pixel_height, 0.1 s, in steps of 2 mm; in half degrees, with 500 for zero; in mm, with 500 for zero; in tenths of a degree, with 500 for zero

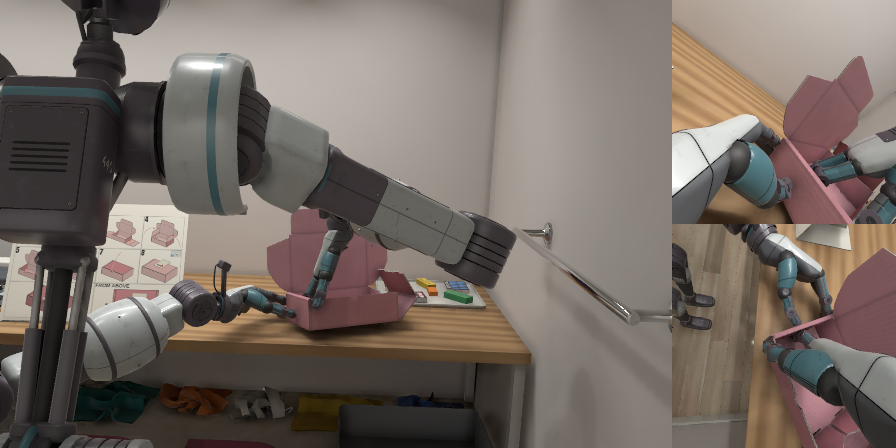R 56 440 1484, 58 75 -32, -63 66 41, 63, tips 90 103 111, 51 180 112, 10 195 120. L -97 485 1528, 94 32 12, 15 -7 -99, 59, tips 20 -49 151, 29 -130 153, 6 -126 154. Base. Camera 1329, 1 17 98, 100 -3 0

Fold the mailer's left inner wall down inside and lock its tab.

R350301442502501502485t490512492i506503496m498499501 L291311421500500500471t508475492i500510503m500501500 B500500500
